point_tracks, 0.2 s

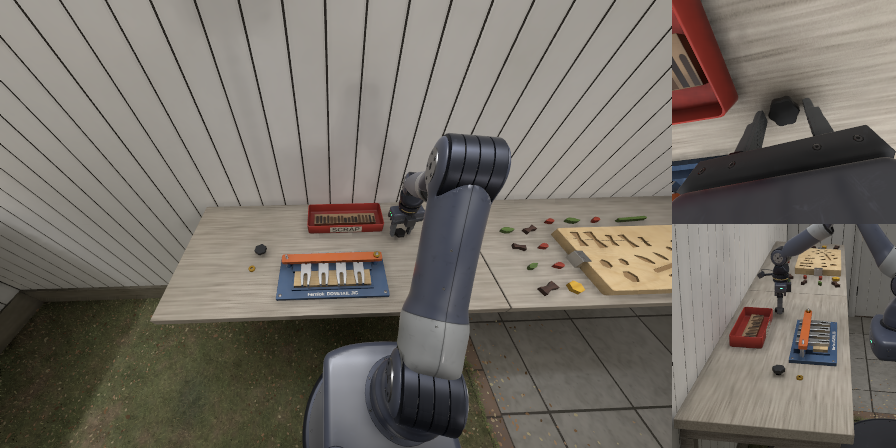R 242 29 842, 0 66 75, 99 -12 10, 54. Base. Camera 673, 0 -66 -75
0: (407.1, 207.9, 0.752)
1: (389.9, 231.9, 0.838)
2: (408.8, 229.5, 0.845)
base: (0.000, 0.000, 0.000)

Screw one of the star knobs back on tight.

0: (406.7, 209.0, 0.755)
1: (389.7, 232.8, 0.841)
2: (408.4, 230.4, 0.849)
